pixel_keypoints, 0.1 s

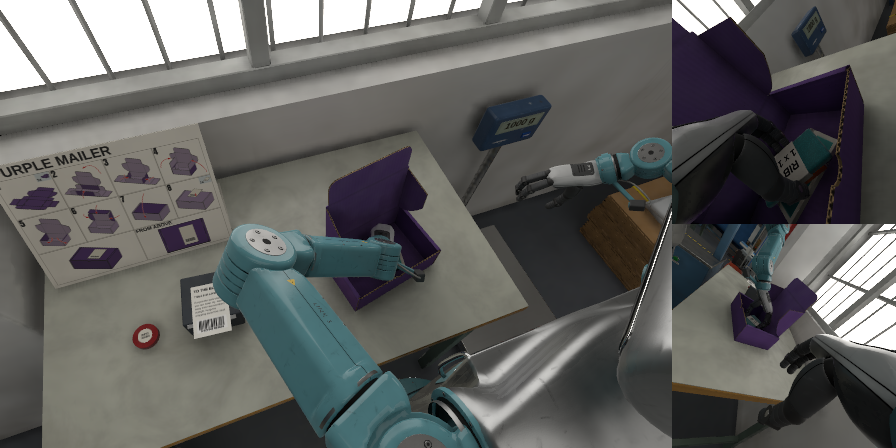R 471 -57 908, -30 46 83, -94 -28 -18, 66, tips 15 6 125, 21 87 126, 4 87 125. L 106 74 945, -5 50 87, -15 86 -50, 57, tips 15 -7 124, 21 -80 125, 5 -80 126. Base. Camera 881, 5 -52 -85

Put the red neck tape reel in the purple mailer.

R739419500t500500500i500500500m500501500 L549509500540567498543521502t500499500i500495500m500495500 B500500500
